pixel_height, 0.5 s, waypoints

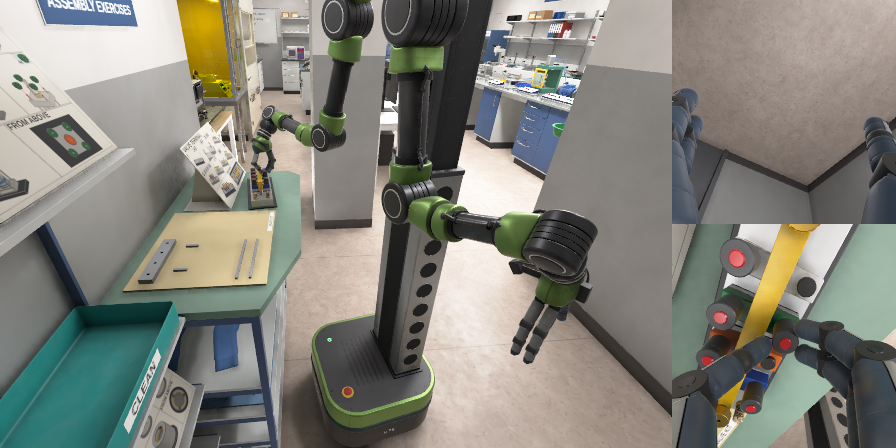R -314 544 1405, 0 100 0, 72 -1 69, 18, tips 0 -18 144, 12 17 147, -12 16 147. L 399 480 429, 6 100 -4, 81 -2 59, 126, tips 0 75 145, 12 -74 147, -12 -74 147. Base. Camera 649, 1 51 86, 100 -2 0

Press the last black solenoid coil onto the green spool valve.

R264154176500500500504t500498501i500502500m500503500 L543331170 B500500500
